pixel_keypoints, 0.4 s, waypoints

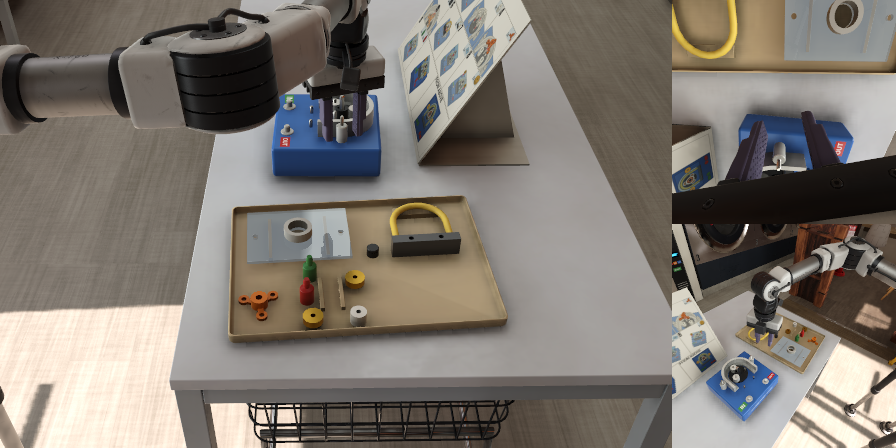R 10 -144 1142, -1 77 64, -95 20 -25, 37. Base. Camera 750, 0 -77 -64

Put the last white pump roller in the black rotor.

R515348401533455407493462409 B500500500
